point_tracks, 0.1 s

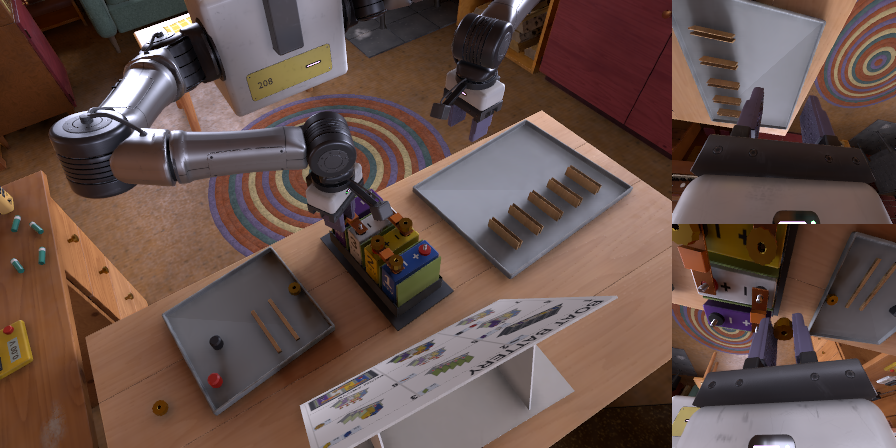R 6 -13 799, 10 61 79, -53 70 -47, 22. L 254 -192 864, 10 61 79, -56 -62 55, 47. Base. Camera 799, -10 -61 -79
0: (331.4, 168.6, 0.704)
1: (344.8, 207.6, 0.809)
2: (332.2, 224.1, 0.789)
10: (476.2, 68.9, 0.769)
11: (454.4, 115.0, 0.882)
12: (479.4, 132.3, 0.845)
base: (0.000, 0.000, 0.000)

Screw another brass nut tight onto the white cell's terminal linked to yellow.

0: (360.8, 154.3, 0.713)
1: (365.6, 198.5, 0.813)
2: (362.9, 206.8, 0.802)
10: (476.3, 68.8, 0.769)
11: (454.5, 115.0, 0.882)
12: (479.4, 132.3, 0.845)
